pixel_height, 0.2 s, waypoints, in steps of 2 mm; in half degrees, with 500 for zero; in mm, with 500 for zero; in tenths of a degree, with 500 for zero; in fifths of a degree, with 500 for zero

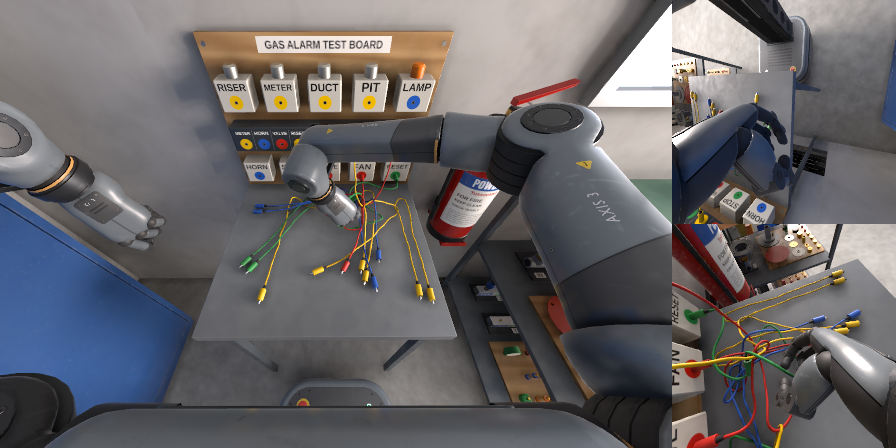R 17 447 441, -4 72 69, 69 52 -51, 2, tips 17 33 107, 25 60 109, 6 45 72, -13 41 65. L -372 326 279, -30 72 62, -63 -64 44, 7, tips 17 -30 107, 25 -63 108, 6 -44 75, -13 -40 67. Base. Head 0 50. Camera 1281, 0 76 65, 100 0 0

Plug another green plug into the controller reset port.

R341206417500500500503t500498500i500502500m500499503r500500502 L141222477500500500501t500501500i500500500m500500500r500500500
